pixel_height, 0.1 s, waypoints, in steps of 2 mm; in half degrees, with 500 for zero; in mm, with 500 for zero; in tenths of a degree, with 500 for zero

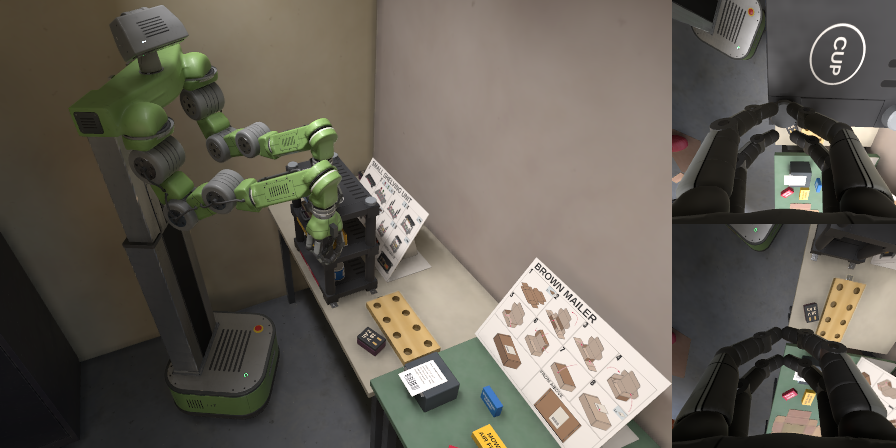R -51 862 950, 0 100 0, 82 0 58, 0, tips 18 -8 146, 18 5 146, -18 6 146, -18 -7 146. L -59 867 1190, 0 100 0, 92 0 40, 8, tips 19 10 147, 18 -14 147, -18 -13 147, -18 15 146. Base. Camera 2022, -2 62 78, 100 3 0

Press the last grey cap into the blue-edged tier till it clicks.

R325255580t500502499i500496498m500497499r500503498 L324206575499500501492t500494500i500505500m500506500r500495500 B500500500
